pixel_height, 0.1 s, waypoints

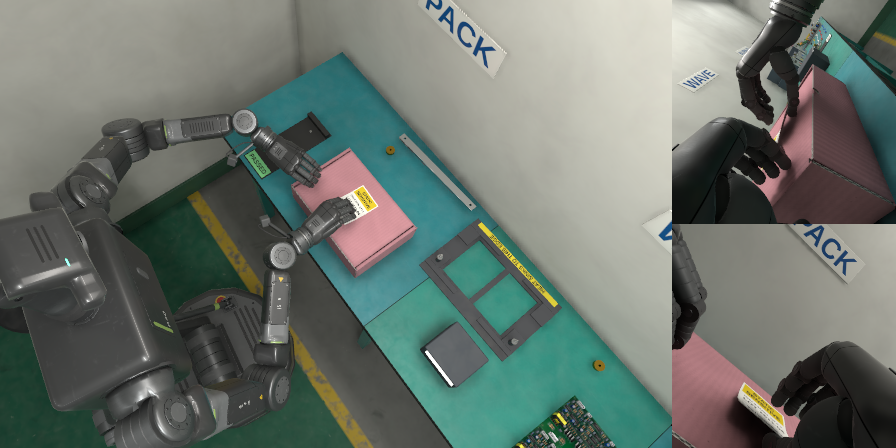R 31 1132 461, 57 71 42, 50 -70 51, 23, tips 13 25 125, 21 63 126, 4 63 125, -12 64 121, -28 65 109. L -67 1162 571, 59 80 -11, -52 48 71, 48, tips 15 -16 124, 21 -78 125, 4 -78 125, -12 -79 122, -27 -80 110. Base. Camera 1244, 1 94 35, 100 -1 0

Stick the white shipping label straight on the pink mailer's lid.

R340209110500501500501t499500500i500499499m500500499r500501500 L305177077501499501485t500500500i501509500m500500500r500500500l500500500 B500500500
